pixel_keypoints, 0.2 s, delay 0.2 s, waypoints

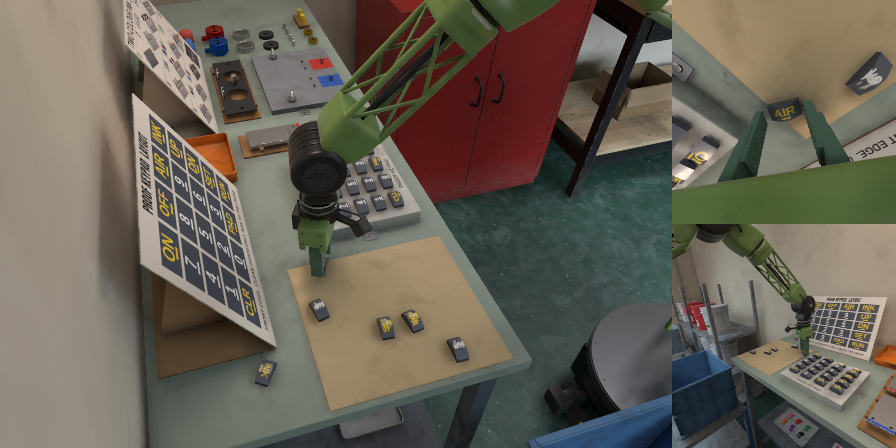R -28 71 988, 1 71 70, -20 69 -69, 48. Base. Camera 1613, 0 -71 -70

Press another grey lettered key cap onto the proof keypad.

R482493509487547502481577515 B500500500
